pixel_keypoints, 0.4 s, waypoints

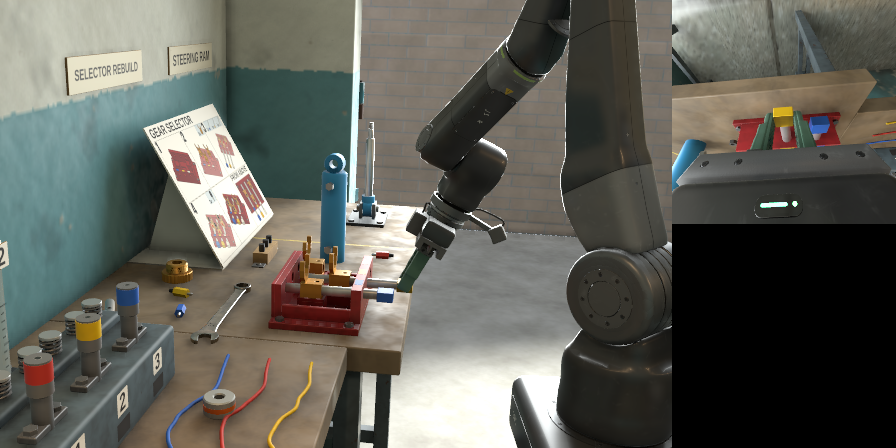R 116 93 1253, -46 83 30, -15 26 -95, 26. Base. Camera 477, 3 -96 -27

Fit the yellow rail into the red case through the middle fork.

R589489503554576493552582512 B500500500
